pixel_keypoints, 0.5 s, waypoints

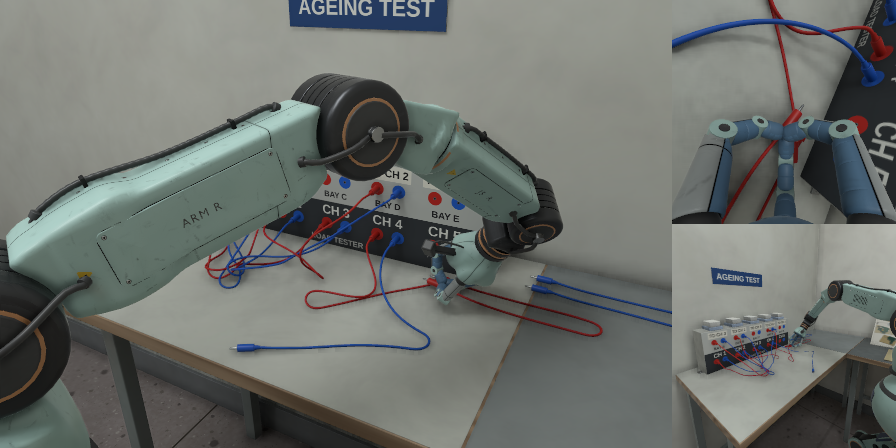R 188 110 987, -36 51 78, 44 -65 62, 1, tips 0 -9 132, 6 3 130, -7 7 133. Base. Camera 546, -3 -90 -43

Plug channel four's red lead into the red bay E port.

R648551457601612447602602446t500509494i491495494m511491490 B500500500
